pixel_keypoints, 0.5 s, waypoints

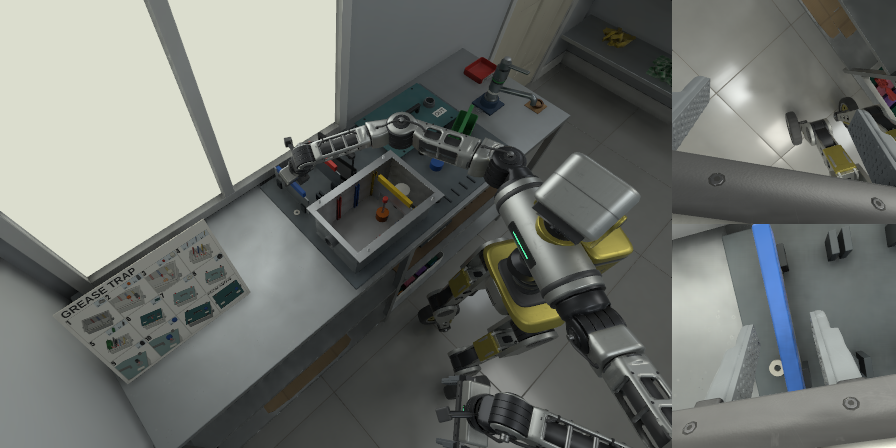R -149 -150 1359, -27 21 94, 75 -56 34, 41. L 238 406 875, -29 37 88, 21 -87 44, 110. Base. Camera 1219, 1 -51 -86

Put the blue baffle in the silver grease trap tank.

R461416509451436513457430504 L642780500611731500606827499 B500500501
